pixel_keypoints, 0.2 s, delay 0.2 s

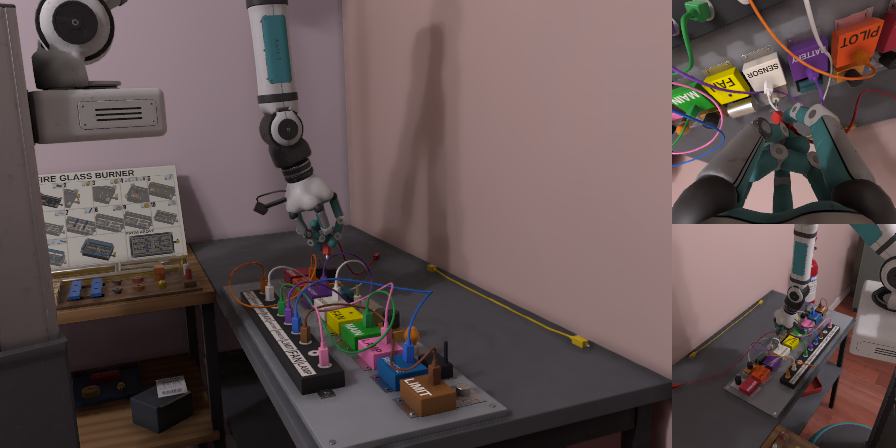R -19 40 1275, 34 89 31, 72 -46 52, 13, tips 0 11 131, 13 -7 146, -14 -19 85, -8 6 144, 15 8 111. Base. Camera 445, -4 -98 -19

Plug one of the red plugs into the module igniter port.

R472441495489524499501509501t500507492i489507493m501502508r514488488l505499492 B500500500
